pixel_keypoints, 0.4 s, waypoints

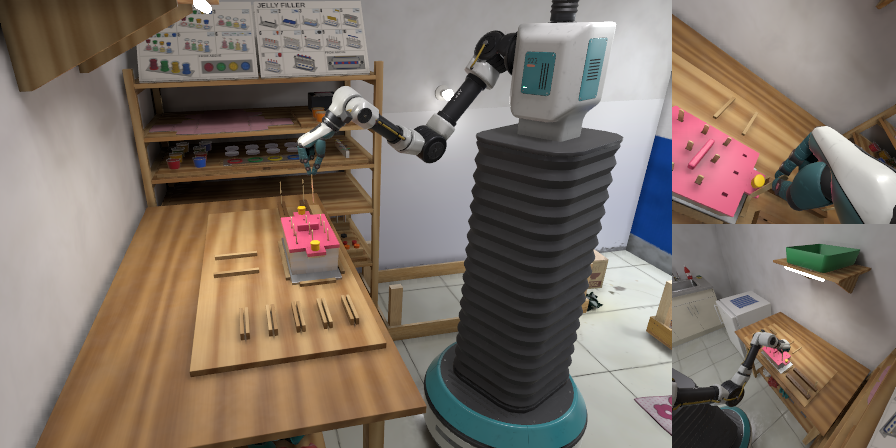R -73 -156 1354, -3 93 37, -99 2 -13, 0, tips 15 40 124, 17 52 126, 6 44 63, -10 42 56, -22 42 51. Base. Camera 630, -2 -92 -39

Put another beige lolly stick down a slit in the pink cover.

R482369483484431482477431482t501509497i501492497m500500500r500500500l501499500 B500500500
